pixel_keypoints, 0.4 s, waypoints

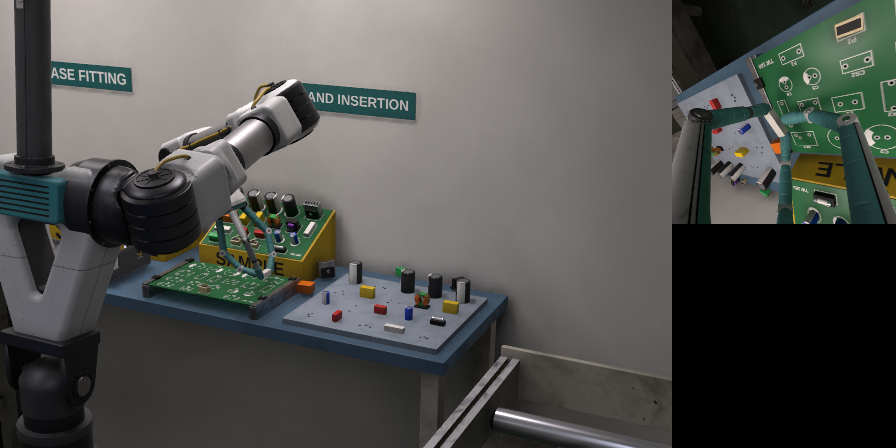R -161 105 2142, 41 91 1, -12 4 99, 24, tips 0 -26 198, 2 1 192, -21 16 199. Base. Camera 1604, 0 -95 -30

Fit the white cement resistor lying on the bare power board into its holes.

R401504503423583504424581501t500508499i512507505m505487498
